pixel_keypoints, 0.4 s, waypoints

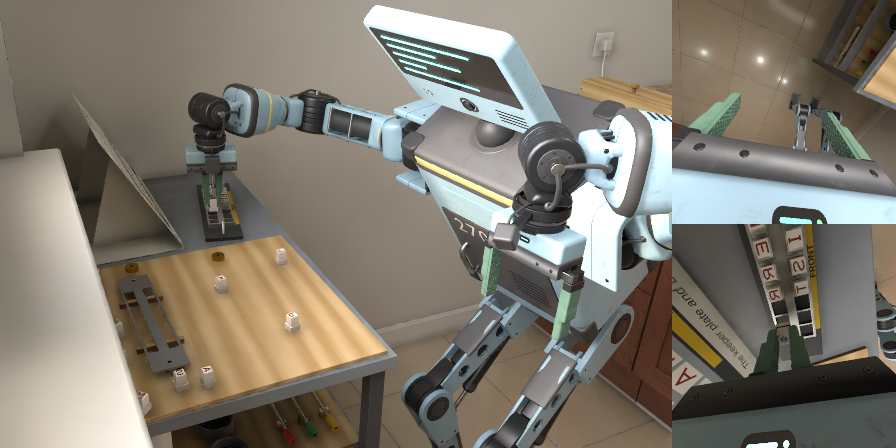R -286 -60 1553, -4 91 42, 97 -7 24, 15. L 245 108 876, -3 90 43, -57 -37 73, 110. Base. Camera 697, 3 -90 -43

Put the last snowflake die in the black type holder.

R375395505372468506381468504 L700499500 B500500500
